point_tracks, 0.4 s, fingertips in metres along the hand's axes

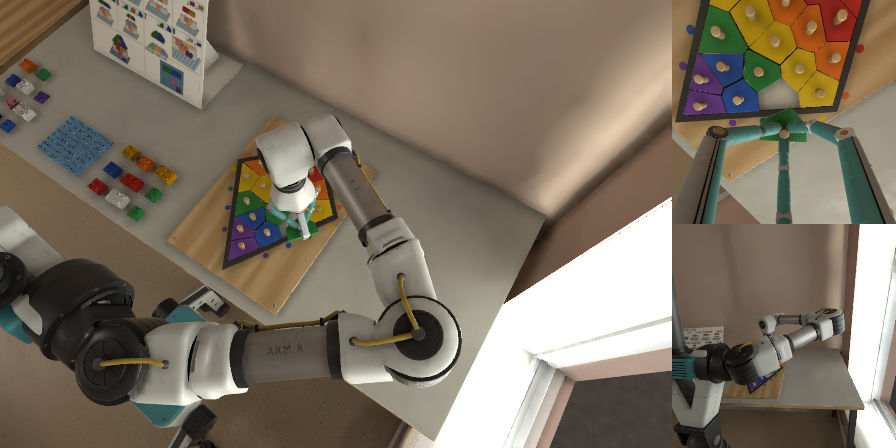R -80 3 943, 2 41 91, 99 12 -7, 9, tips 0 -11 199, 10 6 199, -10 6 199. Base. Camera 941, -1 -40 -92
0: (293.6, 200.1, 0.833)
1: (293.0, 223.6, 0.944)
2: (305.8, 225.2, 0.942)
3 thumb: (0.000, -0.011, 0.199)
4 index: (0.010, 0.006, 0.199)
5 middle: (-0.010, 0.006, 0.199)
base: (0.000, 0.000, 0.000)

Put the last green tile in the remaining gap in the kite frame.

0: (284.6, 192.5, 0.872)
1: (286.7, 216.4, 0.982)
2: (295.2, 216.4, 0.981)
3 thumb: (0.000, -0.005, 0.197)
4 index: (0.002, 0.001, 0.196)
5 middle: (-0.001, 0.001, 0.196)
